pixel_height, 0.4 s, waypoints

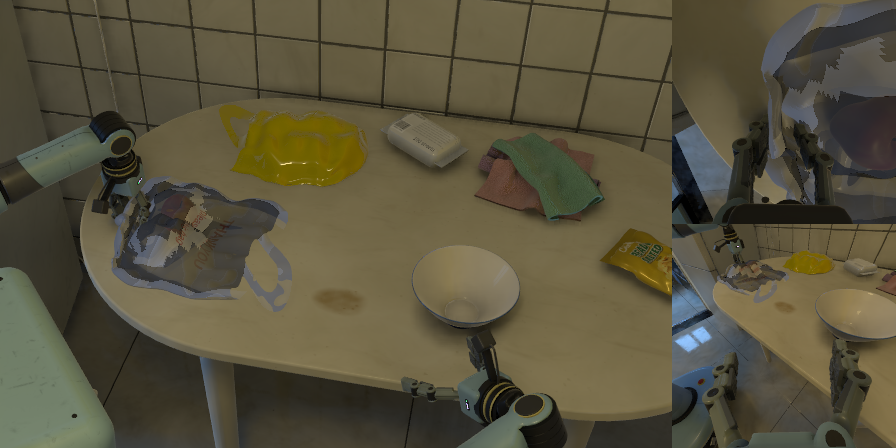R 168 1113 884, -48 42 77, 85 1 53, 104. L -390 1223 1333, 2 100 9, 94 1 -33, 27. Camera 1234, 1 68 73, 100 -1 0

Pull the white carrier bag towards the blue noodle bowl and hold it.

R437364120500500500500 L135221005500500500483
